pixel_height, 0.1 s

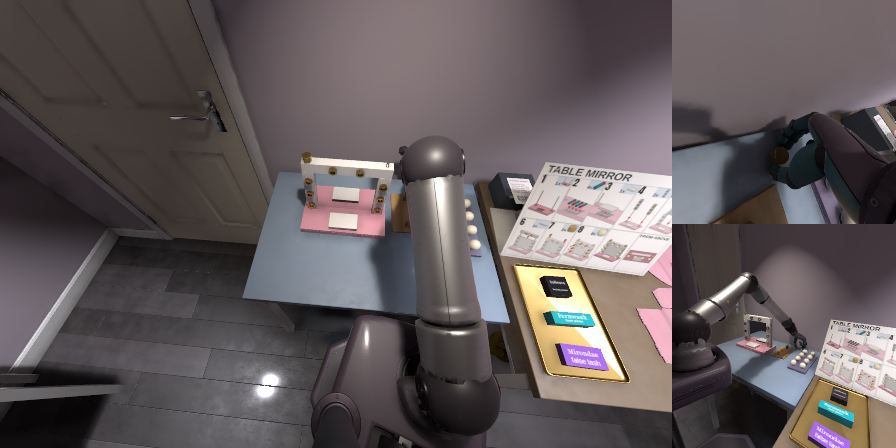R 345 728 622, 0 100 0, 78 0 62, 33, tips 15 24 125, 24 72 126, 6 70 125, -10 40 66, -21 39 59. Base. Camera 745, 0 85 53, 100 0 0

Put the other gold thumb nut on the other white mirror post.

R424187014500500500491t500506500i500493500m500495500r500500500l500500499 B500500500
